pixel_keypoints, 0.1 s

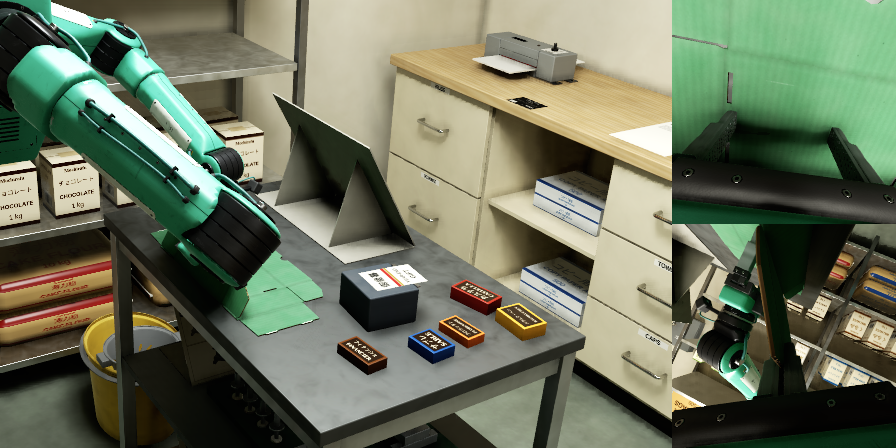R -260 14 1749, -31 -7 95, -72 67 -19, 2. L -247 72 1978, -6 91 42, 56 38 -74, 100. Base. Camera 1763, 6 -91 -42

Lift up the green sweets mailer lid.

R390511509377503507370511507 L384481503397576501371540504 B500500500
